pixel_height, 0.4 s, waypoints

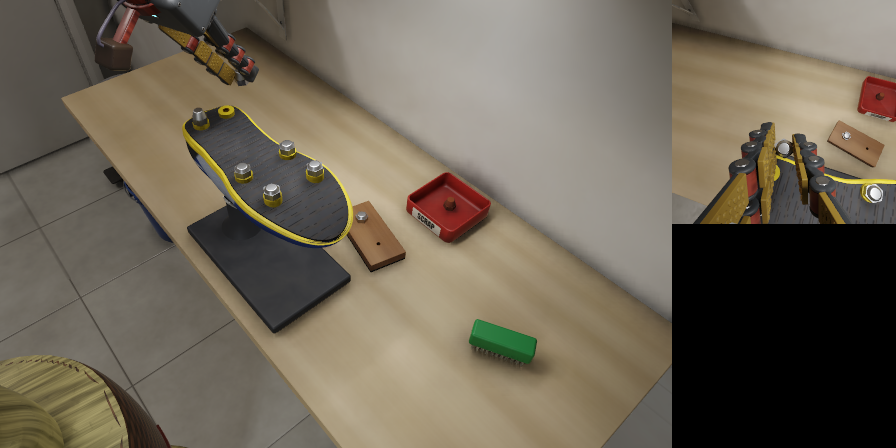R -124 347 567, 29 83 48, 86 -1 -51, 17. Camera 632, 0 75 66, 100 1 0

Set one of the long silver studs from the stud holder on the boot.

R218081264489516507495
